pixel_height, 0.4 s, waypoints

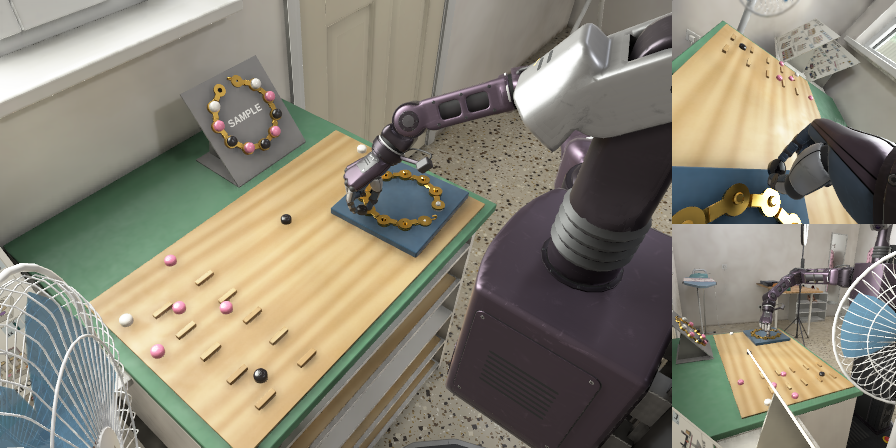R 48 732 766, 0 100 0, -94 0 -34, 9, tips 13 24 104, 13 54 105, 6 37 53, -9 35 48, -18 34 43. Base. Camera 793, 0 71 70, 100 0 0

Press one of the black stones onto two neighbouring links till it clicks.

R368200054500500500491t501512497i502489497m500500500r500500500l500500500 B500500500
